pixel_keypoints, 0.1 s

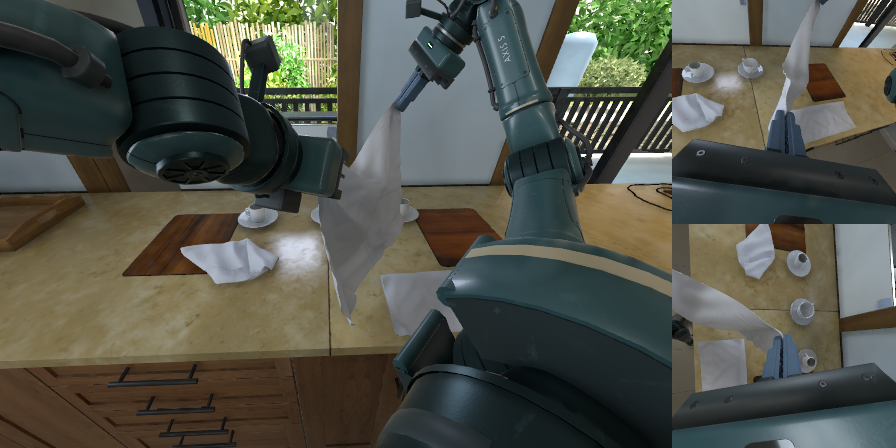R 137 -252 536, -47 55 69, -19 -83 53, 2. L -19 -55 340, 31 3 95, 93 20 -31, 2. Head -47 34. Camera 527, 0 -83 -55

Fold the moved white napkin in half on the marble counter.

R614244527574333532572328526 L440362479494421486482419483
